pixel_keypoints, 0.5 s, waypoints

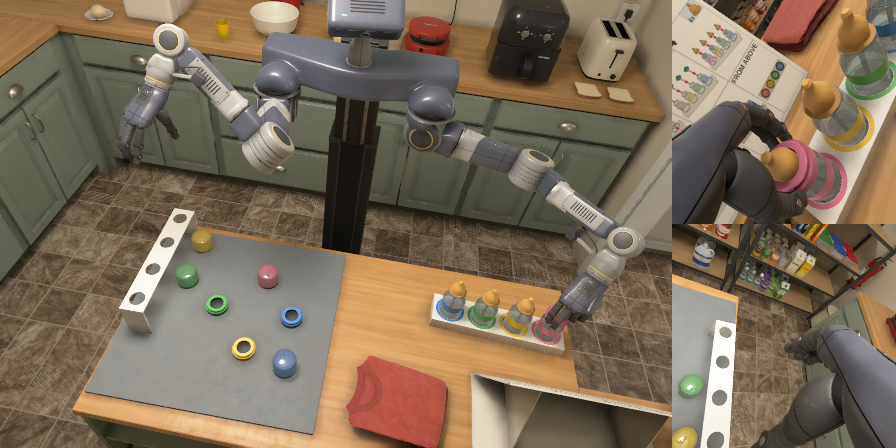R -416 -178 1097, -6 68 73, -57 57 -58, 96, tips 15 -12 123, 21 106 124, 4 106 125, -13 107 122, -28 104 102. L 560 227 1194, -6 68 73, 73 -47 50, 50, tips 14 -14 124, 24 -79 125, 6 -79 125, -10 -43 56, -22 -42 51. Base. Camera 1113, 7 -68 -73

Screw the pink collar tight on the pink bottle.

R308316499339366499299402499 L741592500728620501712645500t500503500i500498500m500498500r500500500l500500500 B500500500
